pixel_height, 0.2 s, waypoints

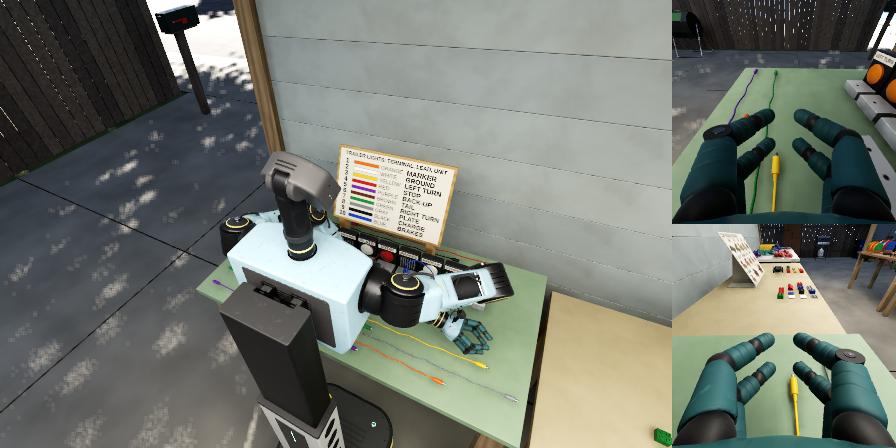R 373 1051 578, 83 31 -47, -49 0 -87, 18, tips 19 -17 131, 19 17 131, -19 18 131, -19 -17 131. L -193 1051 882, -83 31 46, 48 0 88, 19, tips 19 18 131, 19 -17 131, -19 -18 131, -19 18 131. Base. Camera 1154, -6 66 75, 100 9 0

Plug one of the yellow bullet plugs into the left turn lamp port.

R481355052500500501499i500499500m500500500r500501500 L310287053500499500501t500499500i500500501m500500500r500500500 B500500500
